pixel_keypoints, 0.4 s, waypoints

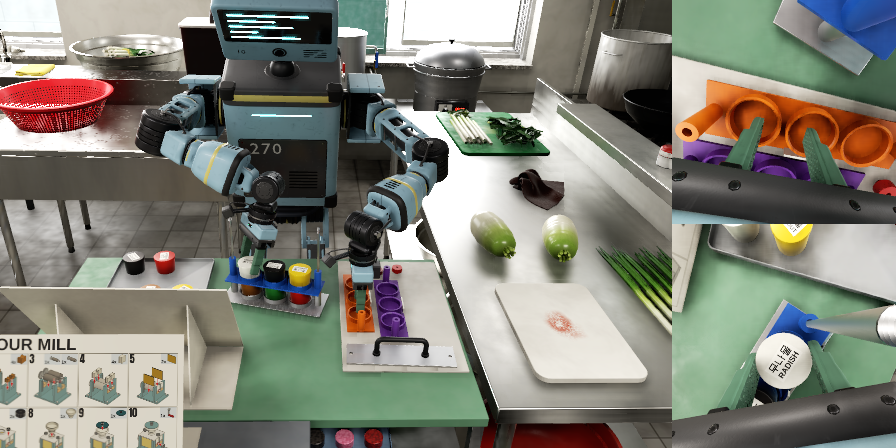R -219 101 1451, -27 91 32, -53 -42 74, 55. L 59 193 1438, -3 88 48, -3 -48 88, 46. Base. Camera 1733, 3 -88 -47

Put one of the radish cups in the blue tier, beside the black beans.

R424493500420570497406546503 L525558503521614489522621517 B500500500
